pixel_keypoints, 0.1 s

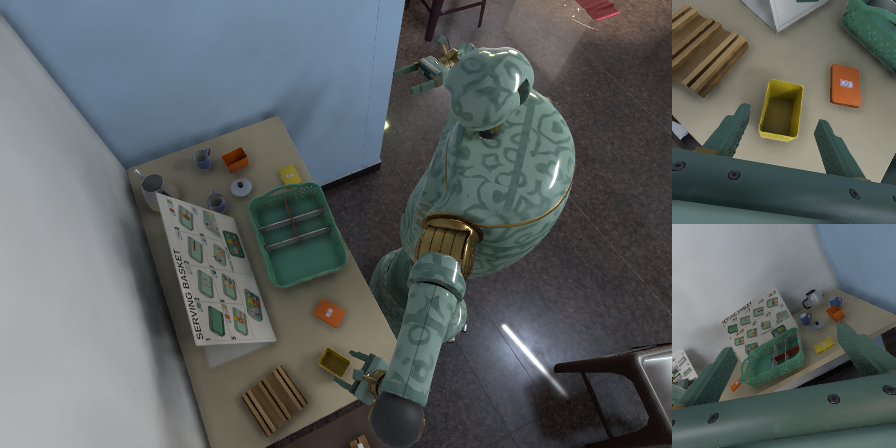R 214 -437 1305, -92 37 -11, -34 -64 69, 110. L 29 391 1157, -61 -4 79, 53 -76 37, 71. Base. Camera 1310, 0 -44 -90

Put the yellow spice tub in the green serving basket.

R603267500 L539733504517689504500733504
